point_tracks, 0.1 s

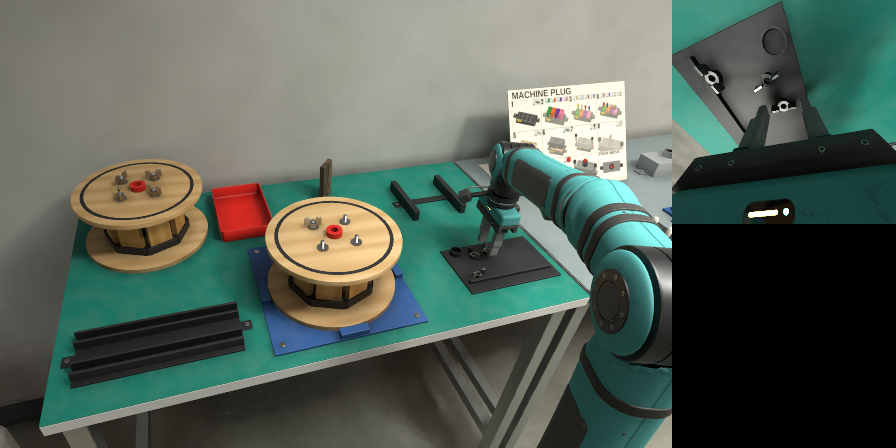R 366 48 1126, -5 80 60, -20 -59 78, 43. Camera 728, 5 -80 -60
0: (499.6, 201.5, 1.054)
1: (492.9, 251.2, 1.101)
2: (481.1, 234.7, 1.151)

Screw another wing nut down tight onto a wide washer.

0: (499.0, 204.0, 1.058)
1: (492.3, 253.4, 1.105)
2: (480.6, 237.0, 1.155)
